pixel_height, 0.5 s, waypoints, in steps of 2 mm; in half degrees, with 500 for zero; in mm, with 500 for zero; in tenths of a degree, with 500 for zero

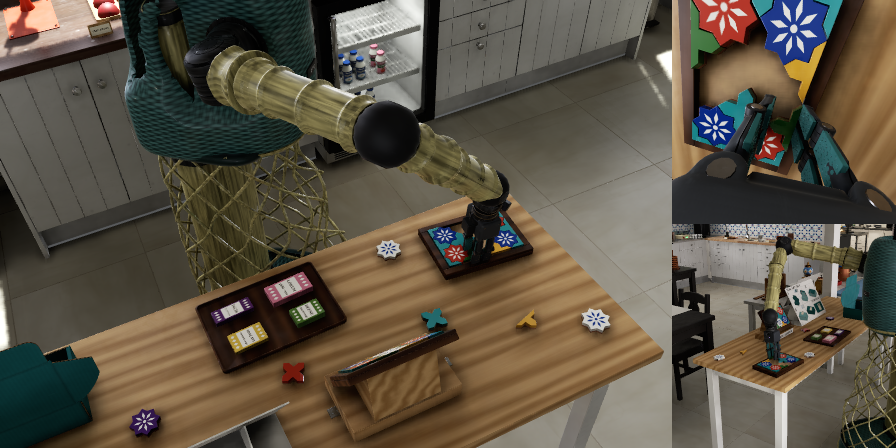R 282 1310 1221, -4 99 10, 32 11 -94, 33. Base. Camera 2134, -4 70 71, 100 6 0

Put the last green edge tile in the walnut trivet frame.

R476249411500500500515 B500500500
